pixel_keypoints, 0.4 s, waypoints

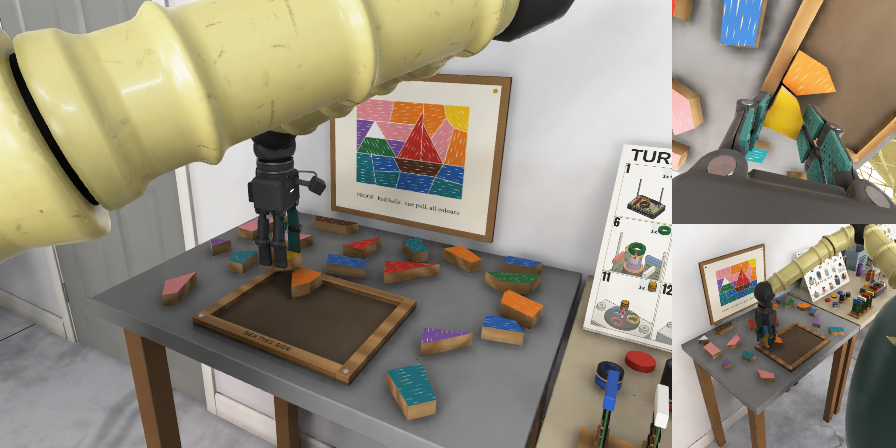R -102 48 917, 1 93 38, -33 36 -87, 47. Base. Camera 455, -1 -93 -38

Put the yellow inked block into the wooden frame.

R441449504451532501437552507 B500500500
